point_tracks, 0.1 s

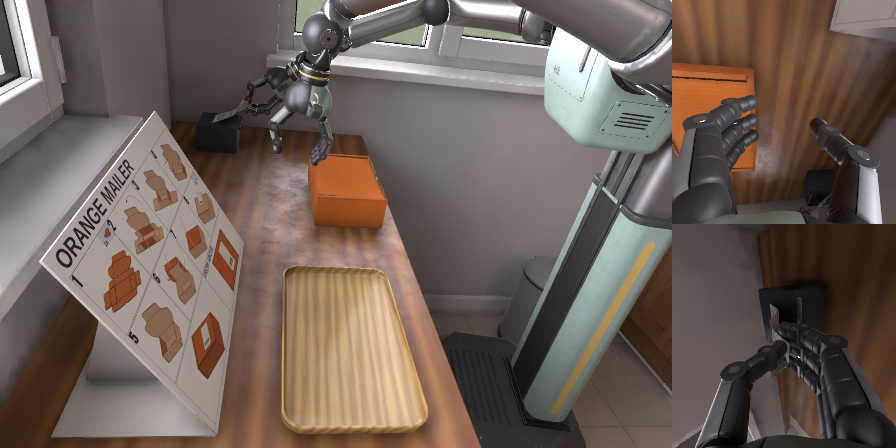R -245 -336 1282, -84 49 23, 54 68 49, 0, tips 0 -5 144, 23 4 145, 0 9 147, -23 4 145. L -81 -154 951, -25 83 50, -96 -14 -24, 60, tips 0 40 145, 23 -38 147, 0 -38 146, -23 -38 146. Base. Camera 1336, 12 -85 -52
0: (282.8, 79.9, 1.254)
1: (246.1, 101.1, 1.278)
2: (250.6, 106.9, 1.287)
3: (0.000, -0.005, 0.144)
4: (0.023, 0.004, 0.145)
5: (0.000, 0.009, 0.147)
6: (-0.023, 0.004, 0.145)
10: (308.8, 93.6, 0.891)
11: (277.4, 145.8, 0.942)
12: (314.9, 152.7, 0.960)
13: (0.000, 0.040, 0.145)
14: (0.023, -0.038, 0.147)
15: (0.000, -0.038, 0.146)
16: (-0.023, -0.038, 0.146)
base: (0.000, 0.000, 0.000)

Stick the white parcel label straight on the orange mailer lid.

0: (282.5, 68.0, 1.238)
1: (245.4, 89.9, 1.261)
2: (250.0, 95.8, 1.271)
3: (0.000, 0.001, 0.141)
4: (0.023, 0.003, 0.144)
5: (0.000, 0.001, 0.144)
6: (-0.023, 0.003, 0.145)
10: (308.6, 93.7, 0.891)
11: (277.1, 145.9, 0.942)
12: (314.9, 152.9, 0.961)
16: (-0.023, -0.037, 0.147)
